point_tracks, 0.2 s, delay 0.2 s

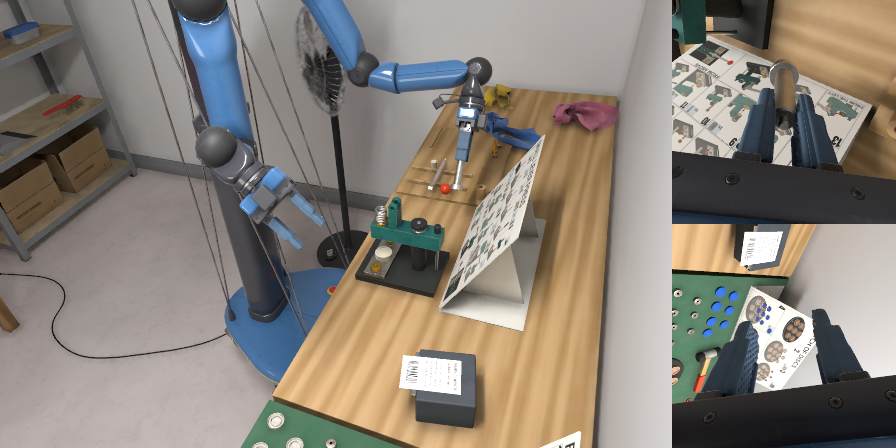R -51 14 945, 73 68 6, 68 -72 -16, 48. L 336 -179 1379, -16 98 9, 39 -2 92, 19. Base. Camera 1717, -10 -78 -61
0: (258.1, 185.5, 0.938)
1: (294.3, 243.8, 0.950)
2: (319.4, 217.1, 0.940)
10: (469.4, 110.4, 1.369)
11: (462.4, 156.3, 1.397)
12: (460.0, 154.8, 1.361)
base: (0.000, 0.000, 0.000)

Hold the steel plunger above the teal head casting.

0: (301.5, 203.5, 0.977)
1: (354.3, 233.8, 1.021)
2: (366.0, 202.6, 0.998)
10: (458.0, 125.5, 1.324)
11: (446.4, 165.5, 1.284)
12: (445.9, 160.7, 1.267)
